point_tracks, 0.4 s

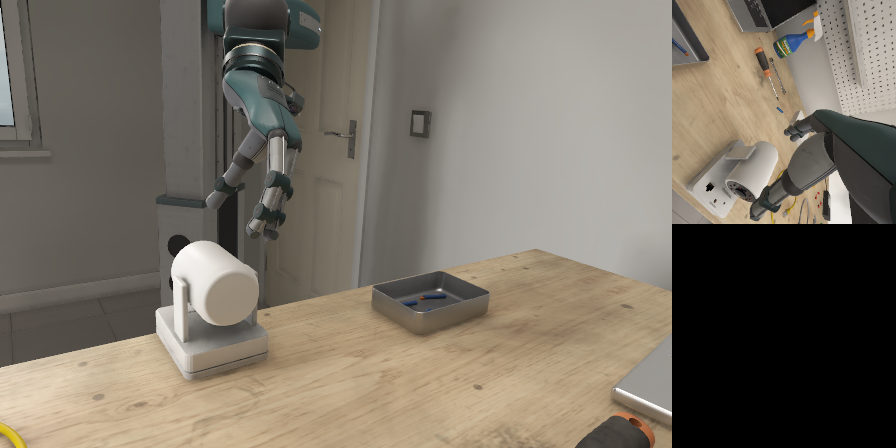R -95 -13 457, -39 92 -1, 59 25 -77, 96, tips 15 -12 123, 21 106 124, 4 106 125. Camera 255, 6 -96 -26
0: (286.4, 97.5, 0.458)
1: (215.0, 197.9, 0.502)
2: (265.9, 224.7, 0.412)
3: (0.015, -0.012, 0.123)
4: (0.021, 0.106, 0.124)
5: (0.004, 0.106, 0.125)

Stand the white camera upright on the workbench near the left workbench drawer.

0: (277.1, 136.6, 0.456)
1: (207.9, 233.8, 0.502)
2: (254.7, 268.7, 0.411)
